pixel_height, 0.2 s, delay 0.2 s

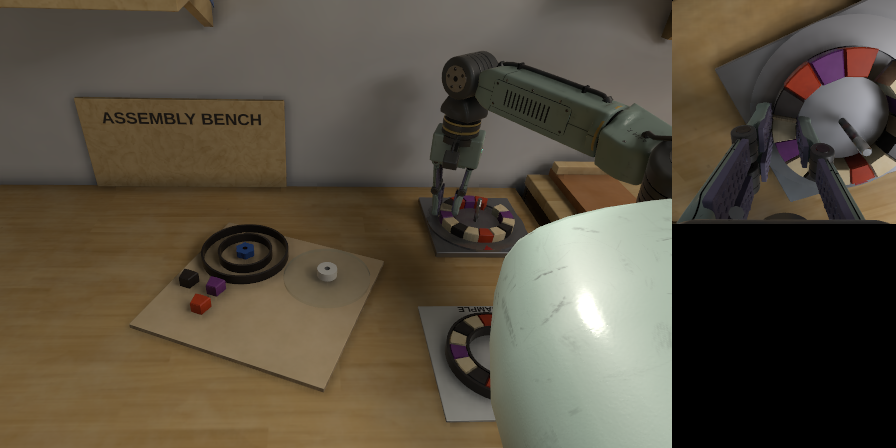R 226 502 804, 0 100 0, 93 0 -36, 21. Base. Camera 543, 2 57 82, 100 -3 0

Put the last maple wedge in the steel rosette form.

R446204039500500500510
